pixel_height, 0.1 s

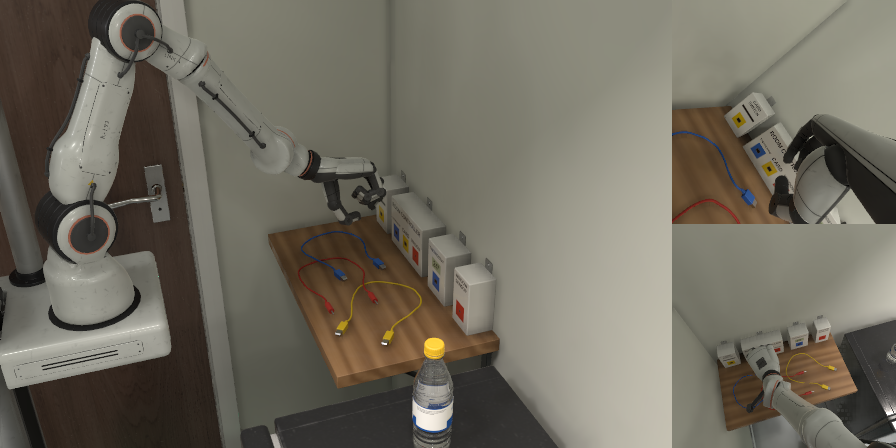R 40 808 1535, 40 92 -7, 76 -29 58, 12, tips 24 43 154, 25 91 156, 9 62 106, -14 57 94, -30 55 85. Base. Camera 936, -2 47 88, 100 4 0

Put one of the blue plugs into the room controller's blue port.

R372225103483501491501t500500500i500500499m500500500r500500500l501500500 B500500500
